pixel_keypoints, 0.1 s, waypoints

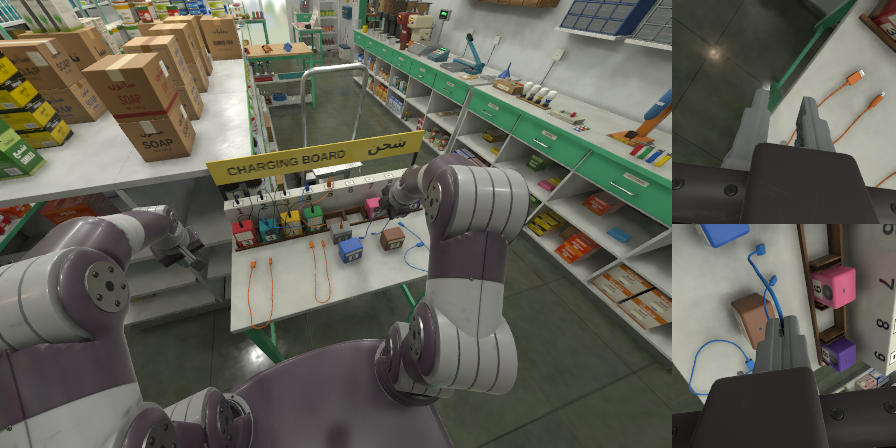R 160 -41 741, -13 26 96, -22 -95 22, 3. L -413 100 639, -23 46 86, 72 -51 47, 26. Base. Camera 776, 0 -67 -74

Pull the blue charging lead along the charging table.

R563455487548479491547473488 L339526500363544500347558500 B500500500
